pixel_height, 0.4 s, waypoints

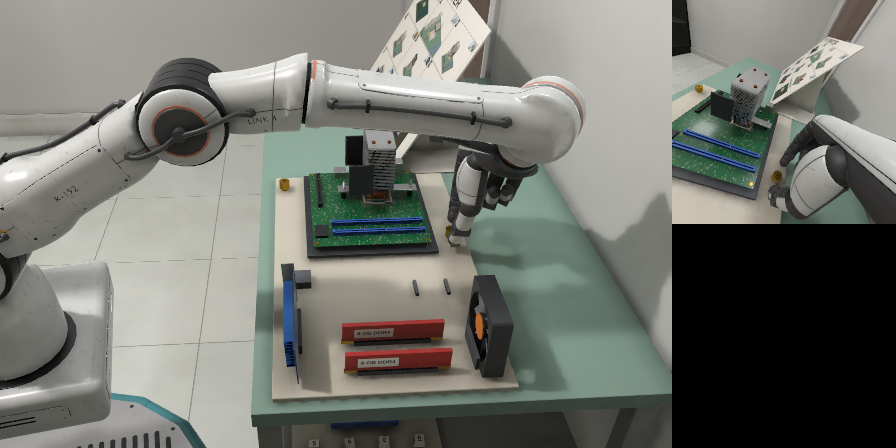R 188 607 849, -19 98 2, 11 0 99, 21, tips 21 36 177, 22 96 178, 9 62 106, -14 57 94, -30 56 85. Base. Camera 644, 0 58 81, 100 0 0

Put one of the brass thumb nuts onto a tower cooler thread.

R452225031501501500499t500501499i500499500m500500500r500500500l500500500 B500500501
